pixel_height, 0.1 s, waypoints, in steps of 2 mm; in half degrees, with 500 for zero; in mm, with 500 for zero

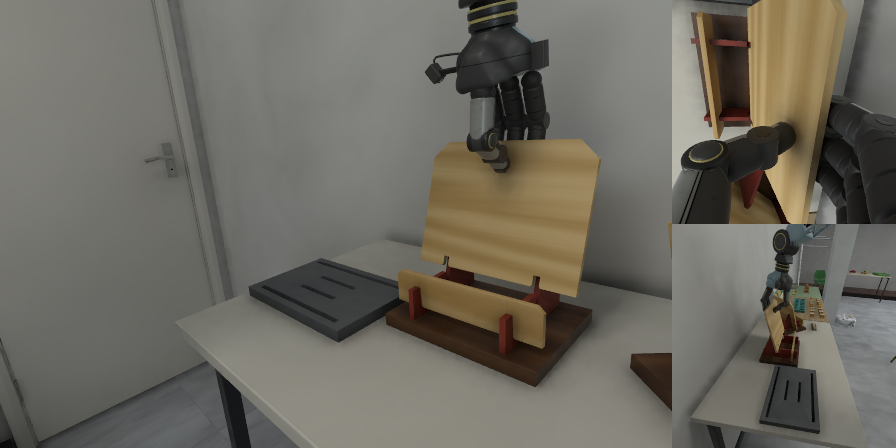R 230 85 569, 10 99 9, 74 -13 66, 0, tips 0 -1 167, 30 22 179, 0 22 179, -30 22 179. Camera 1104, -3 26 97, 99 10 0

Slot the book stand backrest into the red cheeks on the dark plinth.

R500164507500500499501t500513493i500488496m500488496r500488496
